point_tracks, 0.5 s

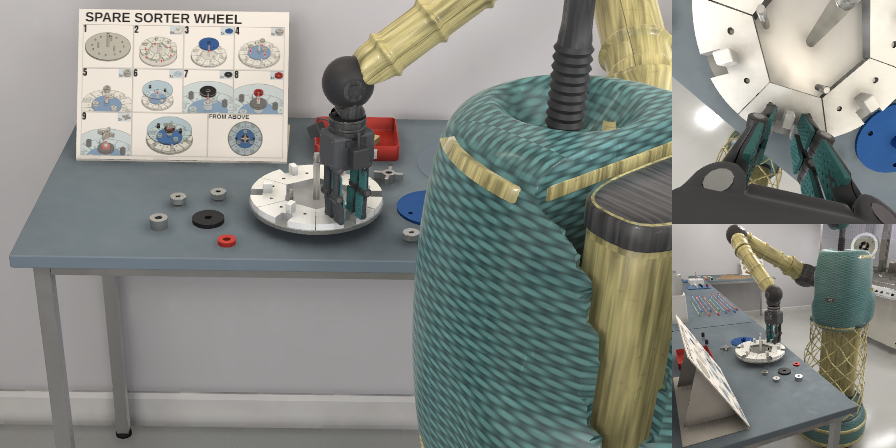R 17 -29 1947, -1 88 47, 86 -23 45, 30. Base. Camera 958, 2 -88 -47
0: (345.9, 143.2, 1.890)
1: (332.1, 209.4, 1.936)
2: (356.9, 203.1, 1.958)
base: (0.000, 0.000, 0.000)

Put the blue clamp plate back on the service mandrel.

0: (349.8, 101.9, 1.859)
1: (335.0, 169.7, 1.907)
2: (361.6, 164.8, 1.926)
